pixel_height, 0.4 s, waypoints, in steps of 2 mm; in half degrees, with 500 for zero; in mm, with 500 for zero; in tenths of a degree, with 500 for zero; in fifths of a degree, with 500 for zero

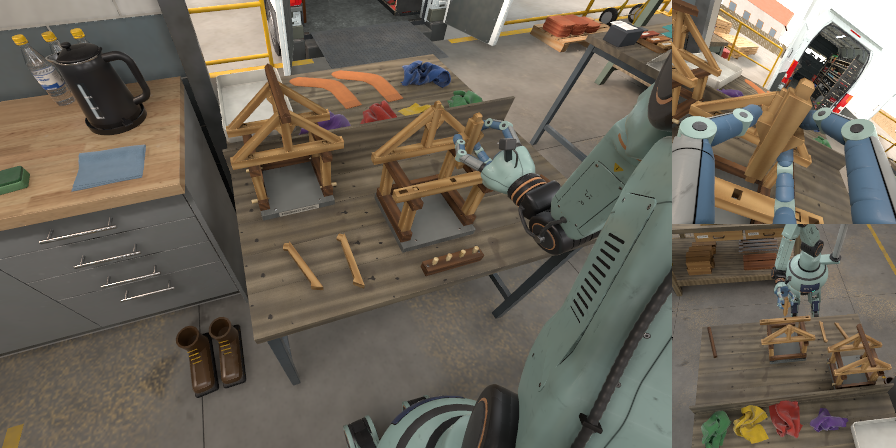R 288 403 537, -34 0 94, 94 0 34, 38, tips 0 -33 147, 19 12 144, -21 14 145. Base. Head -17 53. Camera 1526, 0 80 61, 100 0 0

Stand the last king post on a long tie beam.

R469144550500500500485t500519493i502491498m504487496 B500500500
